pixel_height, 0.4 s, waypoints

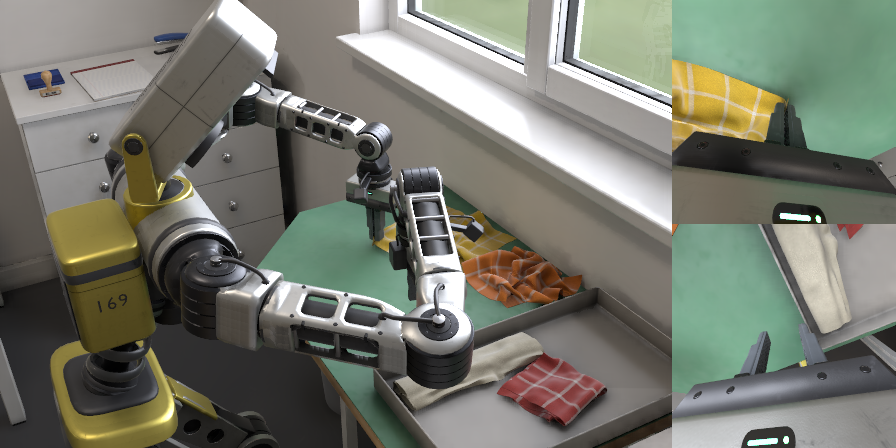R 96 763 1047, 0 100 0, 19 0 -98, 41. L 41 846 1404, 1 100 0, -83 1 56, 3. Base. Camera 875, -3 50 86, 100 5 0

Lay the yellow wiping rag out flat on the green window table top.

R418301112500500500500 L319255026500508500503 B500500500
